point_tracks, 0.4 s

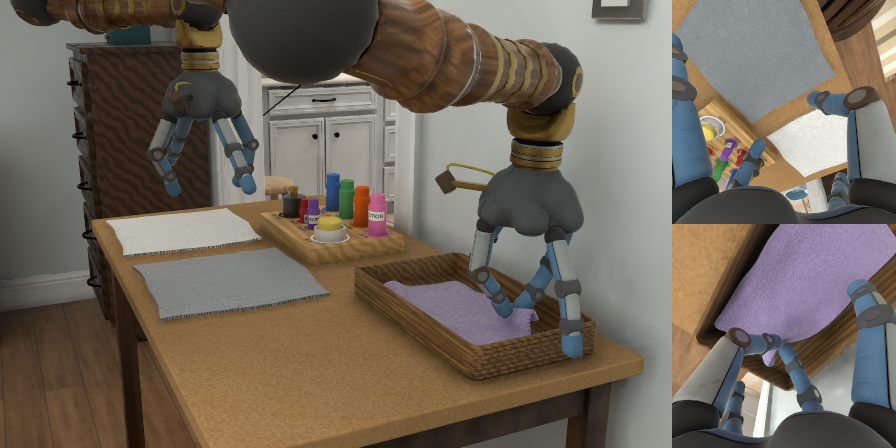R 231 101 946, -3 95 31, 95 -6 30, 1, tips 0 -18 177, 116 0 177, 0 2 178, -115 0 177. L -214 -71 1235, 0 96 27, -82 16 -55, 95, tips 0 57 179, 146 0 157, 0 -57 179, -144 0 159. Base. Camera 408, 0 -96 -27
0: (528.1, 212.3, 0.909)
1: (510.0, 303.6, 0.943)
2: (524.7, 302.0, 0.949)
3: (0.000, -0.018, 0.177)
4: (0.116, 0.000, 0.177)
5: (0.000, 0.002, 0.178)
6: (-0.115, 0.000, 0.177)
10: (201.9, 107.3, 1.202)
11: (173.1, 184.7, 1.203)
12: (236.5, 175.9, 1.267)
13: (0.000, 0.057, 0.179)
14: (0.146, 0.000, 0.157)
15: (0.000, -0.057, 0.179)
16: (-0.144, 0.000, 0.159)
base: (0.000, 0.000, 0.000)

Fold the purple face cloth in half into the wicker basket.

0: (521.2, 215.3, 0.905)
1: (503.6, 306.8, 0.939)
2: (517.5, 305.3, 0.945)
3: (0.000, -0.009, 0.171)
5: (0.000, -0.017, 0.165)
6: (-0.116, 0.000, 0.177)
10: (201.9, 107.4, 1.203)
11: (173.1, 184.7, 1.203)
12: (236.5, 175.9, 1.267)
13: (0.000, 0.056, 0.179)
16: (-0.147, 0.000, 0.157)
